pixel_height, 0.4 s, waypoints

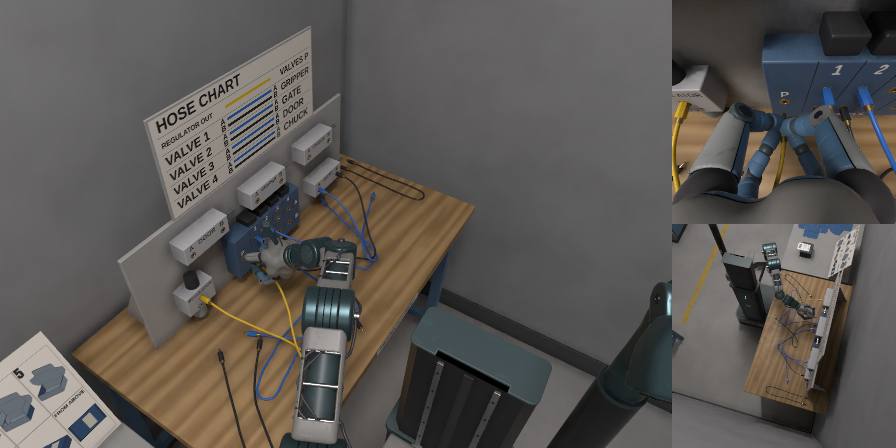R -203 1016 924, -65 61 44, 76 56 34, 11, tips 0 -12 151, 4 0 148, 0 18 155, -18 0 155. Base. Camera 1146, 1 69 73, 100 -1 0

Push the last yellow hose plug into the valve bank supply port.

R255260129500500500489t500512493i485500490m500468479r532500479 B500500500
